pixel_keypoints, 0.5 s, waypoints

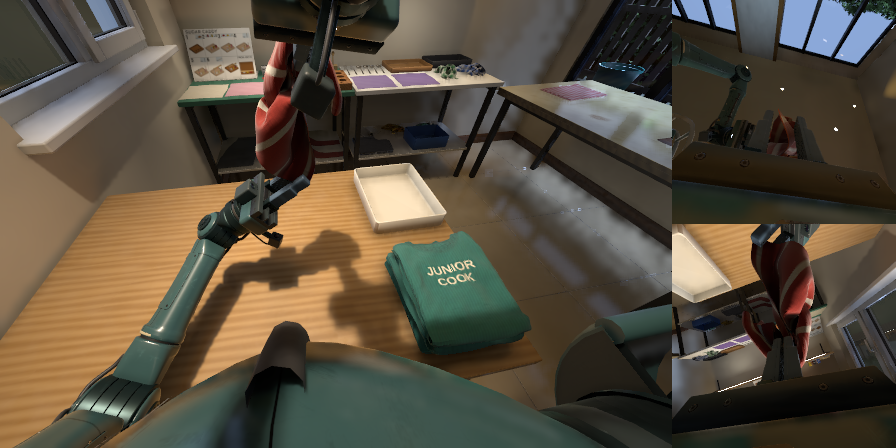R -36 -194 283, -28 -17 95, -96 7 -27, 2. L -62 -84 423, 83 -47 -30, -17 -72 68, 30. Base. Head -10 46. Camera 1316, 0 -69 -72

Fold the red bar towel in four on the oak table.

R495136499476253497461250501 L415477500463419488465436514 B500500500
